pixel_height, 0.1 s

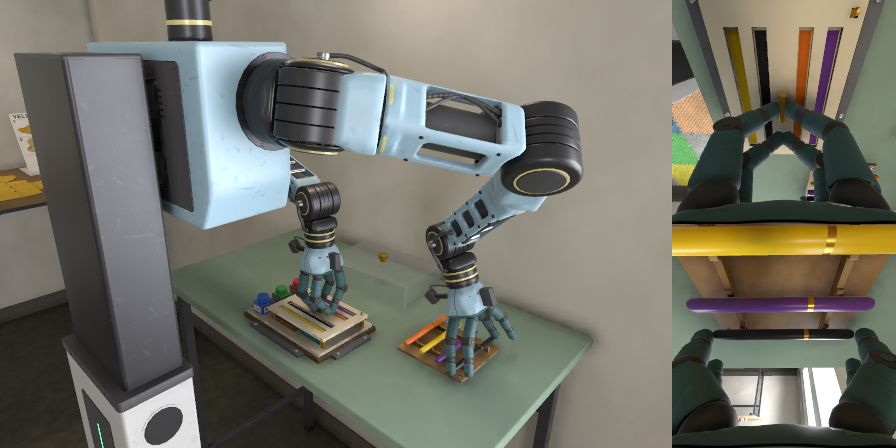R 268 528 739, 28 91 -29, 71 0 70, 112, tips 19 -78 124, 19 78 124, -19 78 124, -19 -78 124. L -26 496 855, 4 100 -7, 72 2 70, 0, tips 19 7 130, 19 -10 131, -19 -5 129, -19 4 129. Base. Camera 557, 0 35 94, 100 0 0

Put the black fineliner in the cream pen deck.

R482352028t500504502i500497502m500496503r500504503 L323305061500500500501t500502500i500498500m500498500r500502500 B500500500
